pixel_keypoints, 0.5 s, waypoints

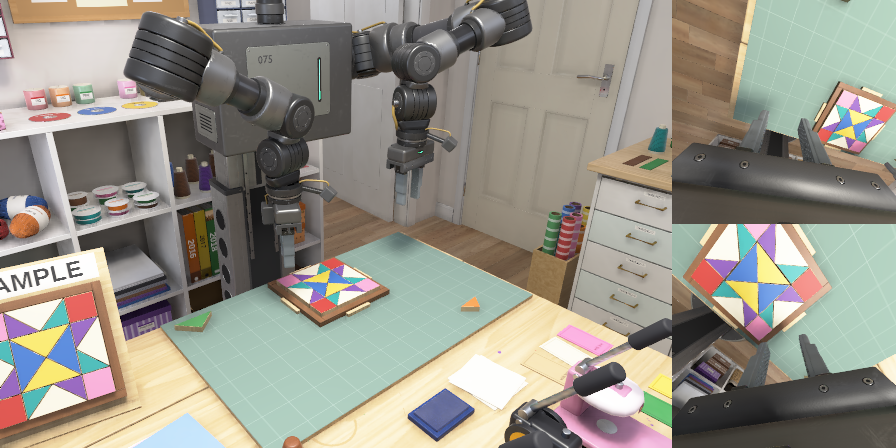R -96 62 1016, 0 91 42, 20 41 -89, 42. L 162 -63 1137, 0 91 42, -69 31 -66, 42. Base. Camera 604, 0 -91 -42

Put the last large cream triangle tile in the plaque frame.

R420439393430521401418544396 L574379500 B500500500
